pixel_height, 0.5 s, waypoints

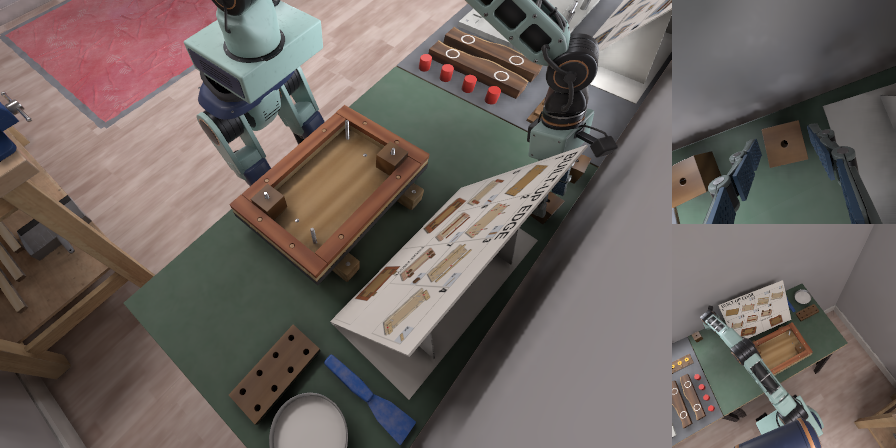R 406 651 417, 23 94 -25, -74 0 -68, 64. Base. Camera 706, -4 87 49, 100 5 0

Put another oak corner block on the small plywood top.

R549195055500500500461 B500500500
